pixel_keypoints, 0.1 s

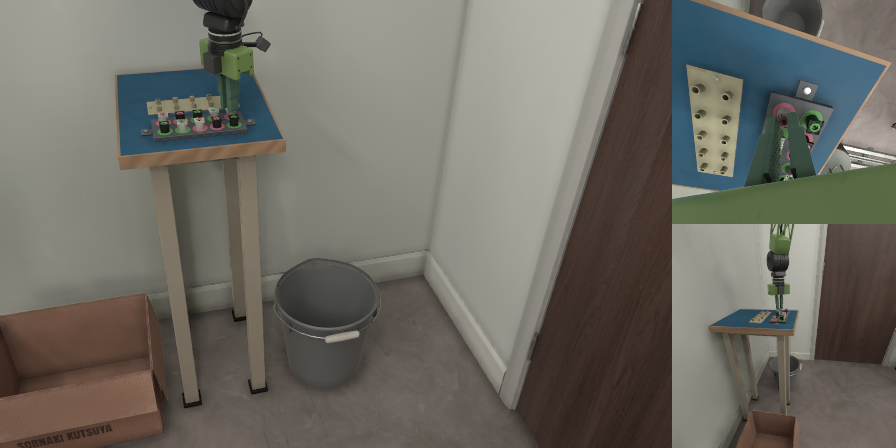R -218 -234 1306, -4 82 58, 73 42 -55, 12. Camera 1401, 4 -81 -58

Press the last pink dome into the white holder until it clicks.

R390245500390327499398332501
